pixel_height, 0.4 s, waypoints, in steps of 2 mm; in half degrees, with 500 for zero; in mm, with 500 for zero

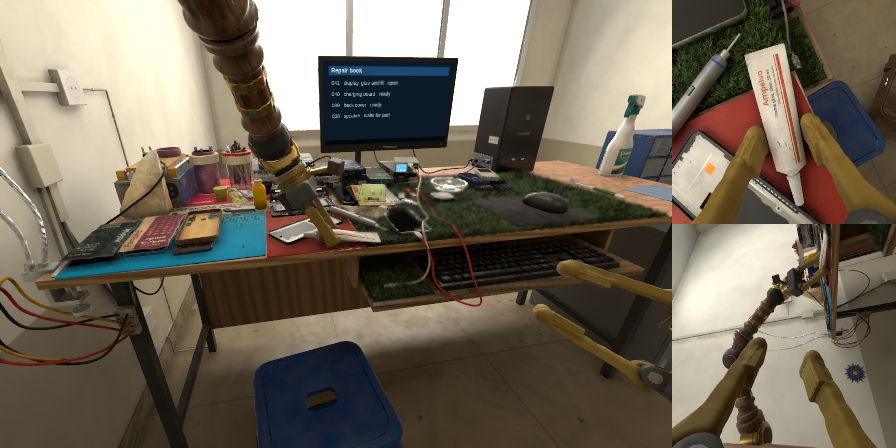R 229 185 244, -76 -19 62, -43 86 -28, 35. L -13 249 534, 50 87 1, 3 -1 -100, 35. Camera 1031, 0 40 92, 100 1 0

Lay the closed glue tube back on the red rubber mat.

R563294423500499500500 L329229394500500500511
